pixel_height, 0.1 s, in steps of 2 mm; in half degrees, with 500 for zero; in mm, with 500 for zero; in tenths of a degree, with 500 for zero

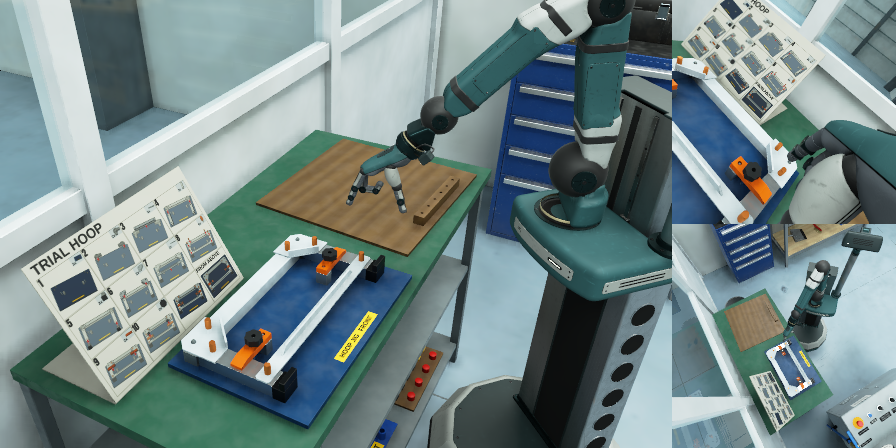R 91 714 1159, -3 99 -13, -96 0 26, 72, tips 15 -12 123, 15 106 124, 6 43 74. Base. Camera 1746, 0 55 83, 100 -1 0

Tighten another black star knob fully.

done
